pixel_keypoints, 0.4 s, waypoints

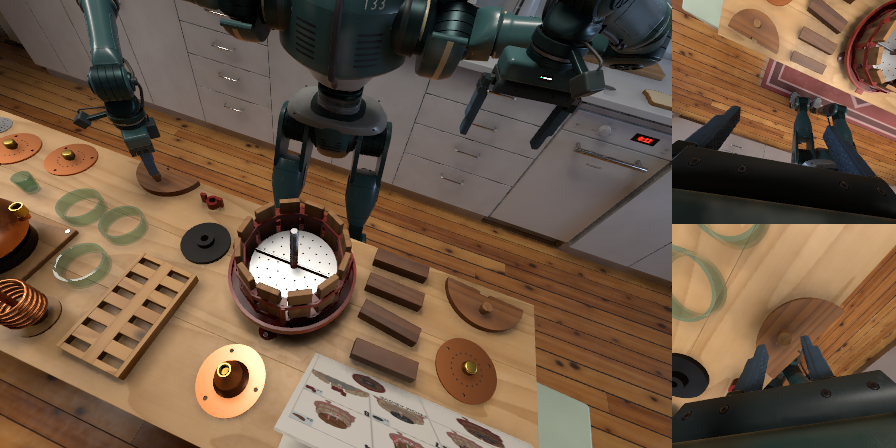R -458 -150 771, -12 59 80, -50 -73 46, 44. L 275 -151 519, -11 59 80, -98 -21 2, 110. Base. Camera 653, 11 -59 -80

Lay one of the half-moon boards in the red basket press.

R303368545324437540318413538 L710254500 B500500500
